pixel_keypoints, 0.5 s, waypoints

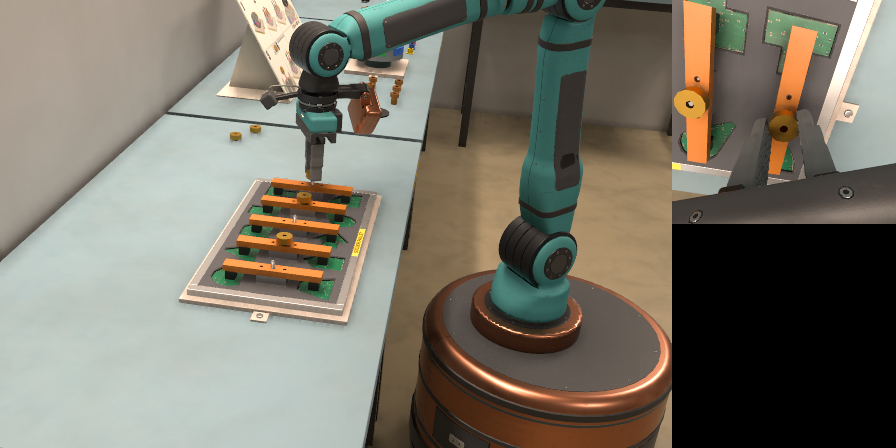R -41 -97 1490, -6 89 45, -28 -44 85, 24. Camera 647, 6 -89 -44

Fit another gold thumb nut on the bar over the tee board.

R480334503477430510476423496
